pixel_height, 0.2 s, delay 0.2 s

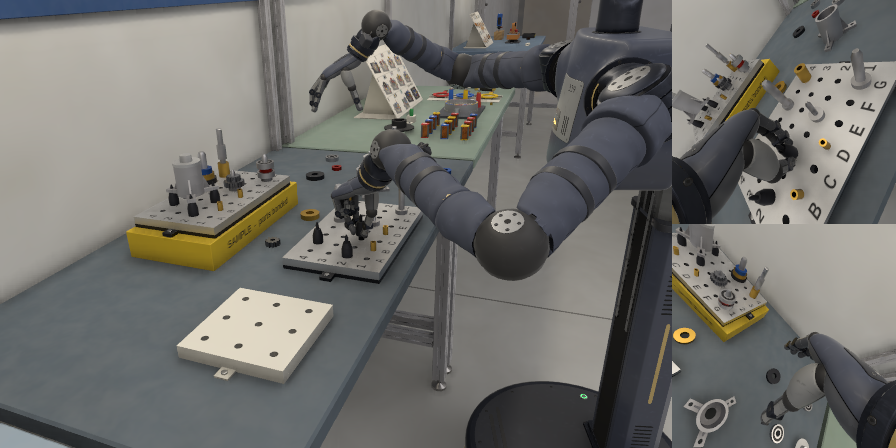R -10 283 1411, 0 100 0, -99 0 12, 96, tips 15 -12 123, 21 106 124, 4 106 125, -13 107 122, -28 104 102. L 28 455 1015, -3 100 3, 61 4 -79, 12, tips 14 -30 124, 23 -59 126, 5 -54 125, -10 -43 56, -22 -41 51. Base. Camera 504, -2 40 92, 100 4 0

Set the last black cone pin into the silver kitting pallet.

R336106221t500500500i500500500m500500500r500500500l500500500 L359230044500500500488t502479493i498514494m500507497r500500500l501501501 B500500500
